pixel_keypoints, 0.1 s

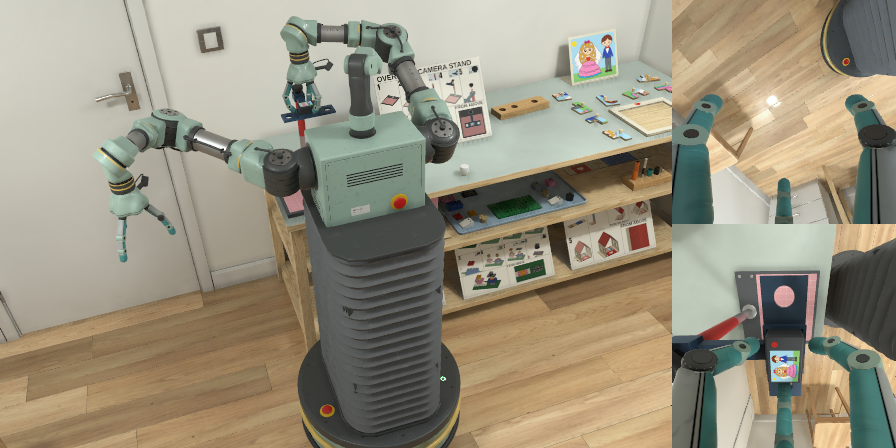R -96 -375 2020, 9 80 59, -24 59 -77, 63, tips 0 -40 147, 35 20 147, -34 20 147. L -507 34 1644, 7 80 59, 96 -22 17, 142, tips 0 82 147, 71 -41 147, -71 -41 147. Base. Camera 1216, -7 -80 -59

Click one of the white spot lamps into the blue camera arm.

R464265497472309499464328495t500500500i501500500m499500499 L292461500 B500500500
